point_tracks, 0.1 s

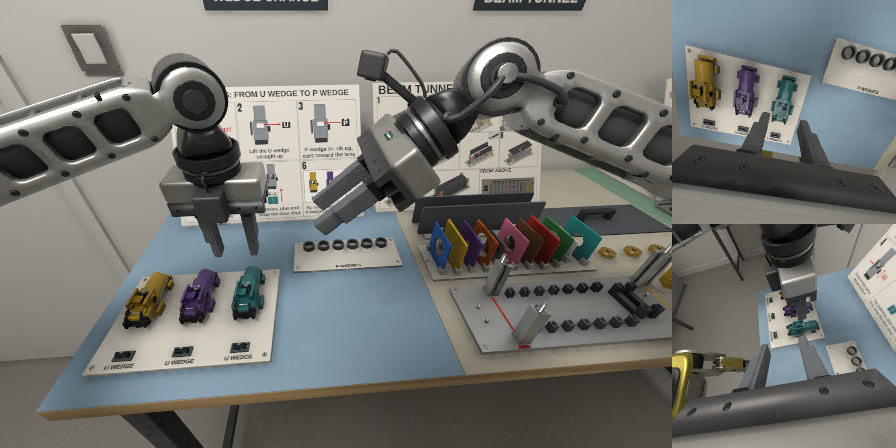R -12 -16 338, -76 56 33, -8 -59 80, 40. L -145 32 413, 0 77 63, 100 -5 6, 40. Base. Camera 397, 0 -80 -60
0: (411.1, 143.1, 0.298)
1: (326.4, 224.2, 0.314)
2: (323.6, 196.0, 0.362)
10: (212.8, 171.2, 0.337)
11: (255.8, 243.8, 0.415)
12: (213.7, 246.0, 0.411)
base: (0.000, 0.000, 0.000)

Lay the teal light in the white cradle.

0: (411.0, 143.3, 0.298)
1: (326.4, 224.4, 0.314)
2: (323.6, 196.2, 0.362)
10: (203.8, 156.6, 0.312)
11: (251.3, 237.1, 0.390)
12: (206.4, 239.4, 0.386)
